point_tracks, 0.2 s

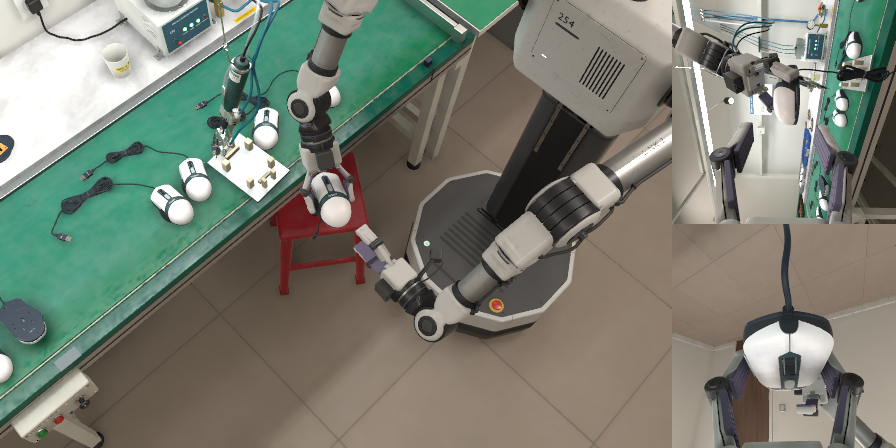R -11 -46 1402, 19 87 45, 94 -29 17, 72. L 53 32 1357, -64 -70 32, -2 44 90, 66. Camera 1532, 4 -44 -90
0: (318.2, 147.6, 1.348)
1: (308.6, 207.2, 1.394)
2: (350.5, 194.5, 1.410)
10: (401.1, 282.4, 1.318)
11: (360.1, 247.6, 1.396)
12: (362.6, 229.7, 1.318)

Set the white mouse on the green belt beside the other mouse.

0: (318.3, 147.3, 1.347)
1: (310.7, 206.3, 1.395)
2: (348.6, 194.9, 1.409)
10: (400.9, 282.8, 1.320)
11: (359.9, 248.0, 1.398)
12: (362.4, 230.1, 1.320)
